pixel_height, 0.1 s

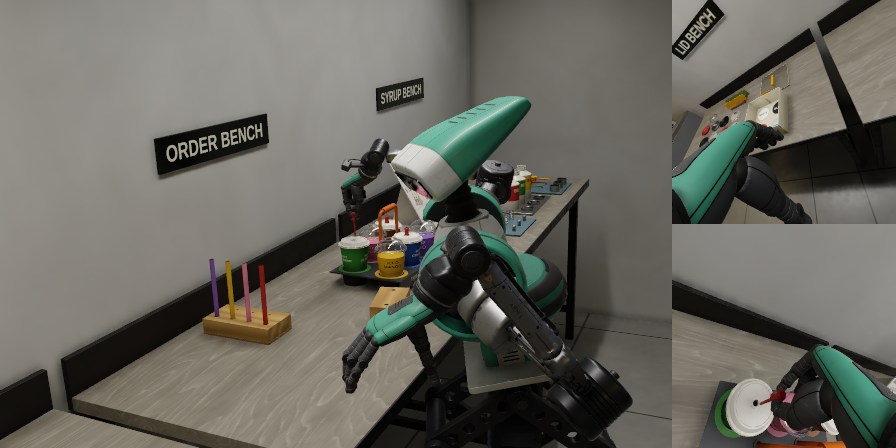R 24 538 2136, -1 100 0, -61 -1 79, 3, tips 15 32 124, 16 57 126, 7 44 71, -10 40 63, -22 39 57. L 58 492 972, 0 100 0, 99 0 -12, 96, tips 15 12 123, 21 -106 124, 4 -106 125, -13 -107 122, -28 -104 102. Base. Camera 751, -1 26 97, 100 5 0

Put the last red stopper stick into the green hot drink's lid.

R352214210500500500497t500504500i500496498m500500500r500500500l500500501 L393378260 B500500500
